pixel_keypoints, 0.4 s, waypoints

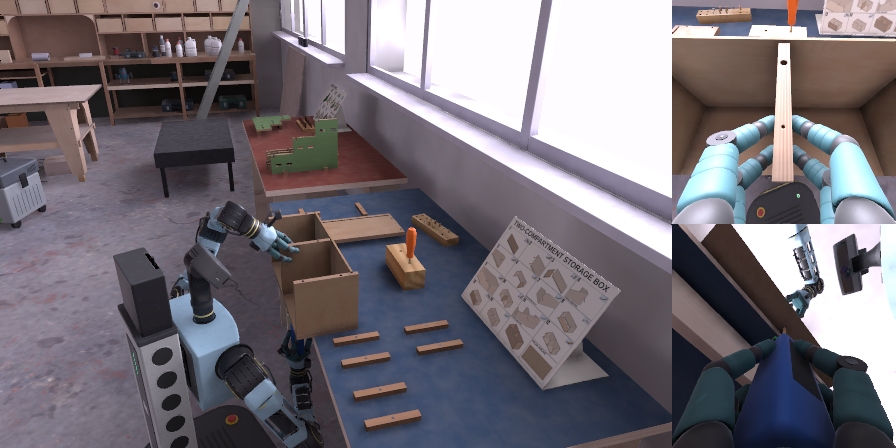R -131 365 1642, 0 -90 -43, -60 35 -72, 15, tips 19 -15 128, 19 16 129, -19 18 130, -19 -17 130. L -138 89 1506, 72 51 47, 27 41 -87, 7, tips 19 11 129, 19 -12 130, -19 -13 130, -19 11 130. Base. Camera 1735, -1 -90 -43

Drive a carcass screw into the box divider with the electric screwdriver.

R462699497462654494458659501t499538471i500449446m500448446r500553444 L425517503455548506455544500t500462468i500550443m500550442r500450440 B500500500
